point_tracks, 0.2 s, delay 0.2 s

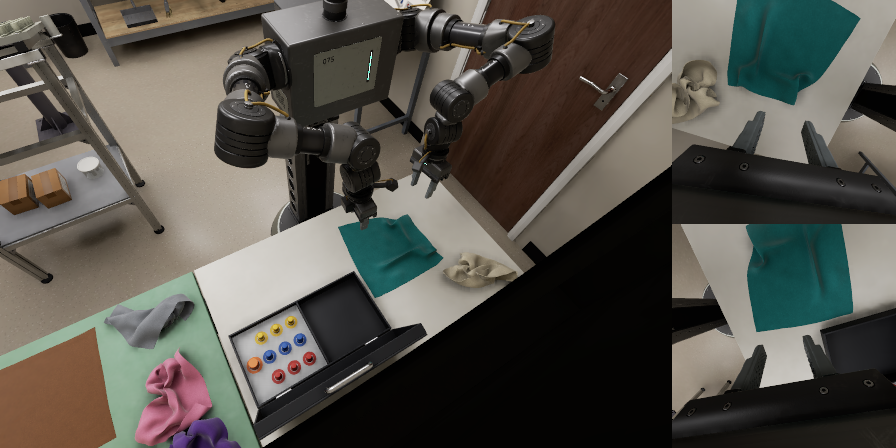R 64 -19 975, 5 47 88, 42 79 -45, 52. L 259 -109 1047, -7 64 77, -57 -66 49, 52. Base. Camera 1835, 5 -54 -84
0: (358.4, 192.8, 0.869)
1: (352.2, 206.3, 0.991)
2: (363.6, 226.3, 0.959)
10: (432.0, 155.8, 0.955)
11: (412.5, 179.8, 1.065)
12: (429.0, 194.2, 1.030)
base: (0.000, 0.000, 0.000)

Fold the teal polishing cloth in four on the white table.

0: (353.0, 176.1, 0.871)
1: (346.7, 193.1, 0.992)
2: (358.4, 212.9, 0.956)
10: (428.4, 145.1, 0.946)
11: (407.2, 167.8, 1.059)
12: (423.8, 183.7, 1.026)
